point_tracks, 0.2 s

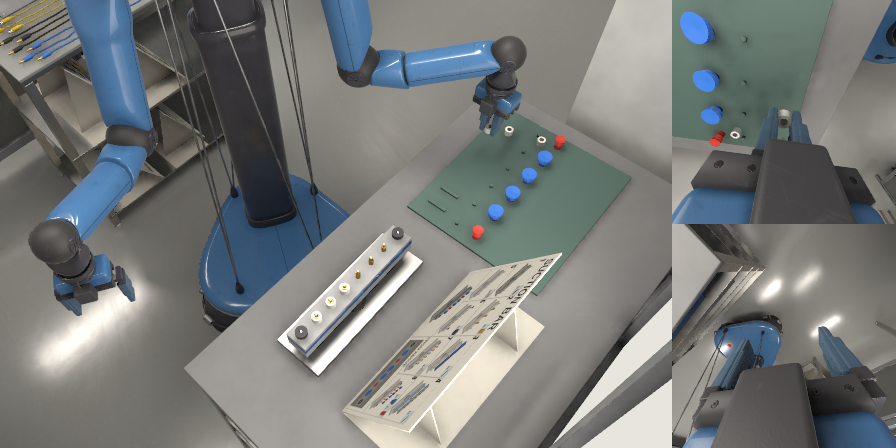R -457 149 1189, 4 54 84, -96 25 -12, 94. L 370 -234 1452, 4 54 84, -74 -55 39, 20. Base. Camera 1207, -4 -54 -84
0: (78.6, 269.9, 1.088)
1: (131.8, 291.3, 1.196)
2: (73.5, 306.7, 1.183)
10: (498.1, 89.2, 1.351)
11: (482.1, 121.4, 1.459)
12: (495.9, 129.4, 1.444)
base: (0.000, 0.000, 0.000)

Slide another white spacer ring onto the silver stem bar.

0: (78.5, 270.1, 1.088)
1: (131.7, 291.4, 1.196)
2: (73.5, 306.8, 1.183)
10: (490.3, 91.1, 1.308)
11: (475.0, 124.7, 1.416)
12: (487.3, 132.0, 1.402)
